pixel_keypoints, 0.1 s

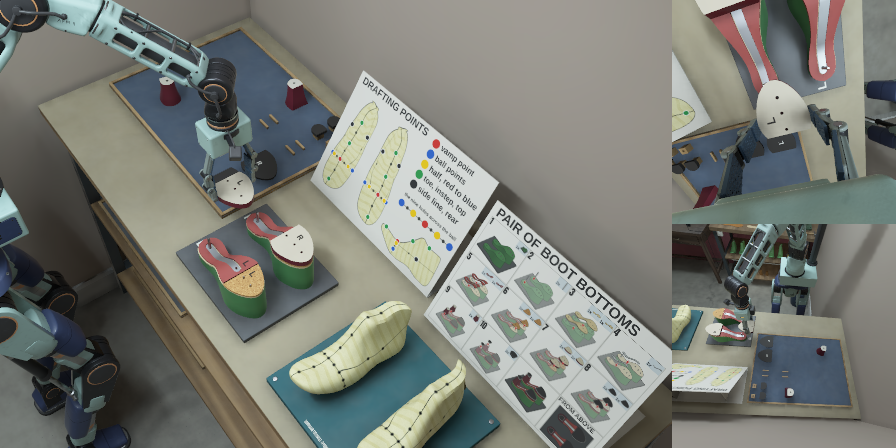R -225 -89 1607, -2 63 78, -80 46 -39, 81. Base. Camera 1323, 1 -64 -77

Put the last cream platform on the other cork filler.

R392404475415449475379477477 B500500500
